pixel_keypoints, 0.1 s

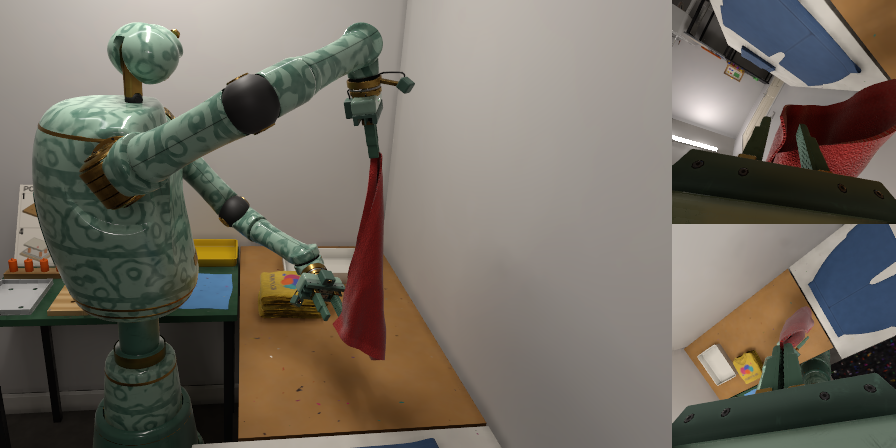R 79 -152 1109, 16 89 44, -18 46 -87, 3. L -4 214 1249, 35 58 -73, 83 17 53, 37. Base. Camera 878, 7 -94 -34

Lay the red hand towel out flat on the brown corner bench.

R529305500537386502536394498 L482587494508640494488637494 B500500500
